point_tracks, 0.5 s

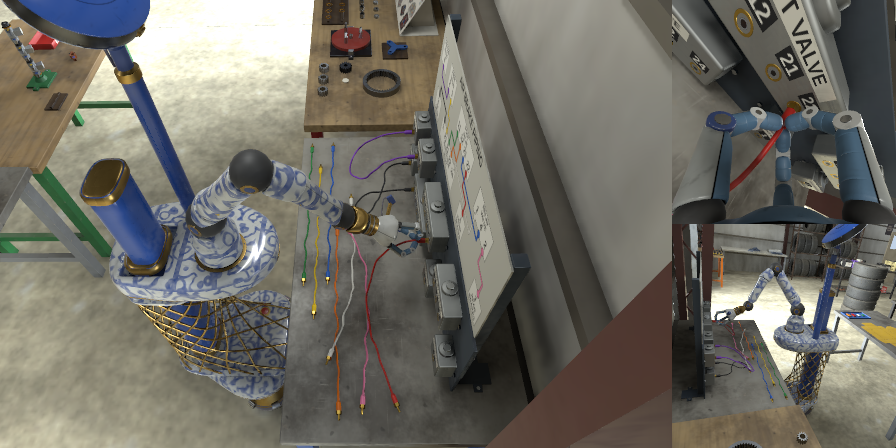R 239 47 1314, 89 27 36, 22 44 -87, 7, tips 0 -11 133, 10 5 131, -12 5 133. Base. Camera 1305, -3 -59 -81
0: (381.7, 228.1, 1.271)
1: (415.2, 236.9, 1.325)
2: (418.7, 241.3, 1.302)
3: (0.000, -0.011, 0.133)
4: (0.010, 0.005, 0.131)
5: (-0.012, 0.005, 0.133)
base: (0.000, 0.000, 0.000)

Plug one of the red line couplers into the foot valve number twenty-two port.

0: (382.2, 228.1, 1.272)
1: (414.6, 235.7, 1.334)
2: (420.1, 242.6, 1.296)
3: (0.000, -0.019, 0.133)
4: (0.017, 0.010, 0.132)
5: (-0.017, 0.010, 0.133)
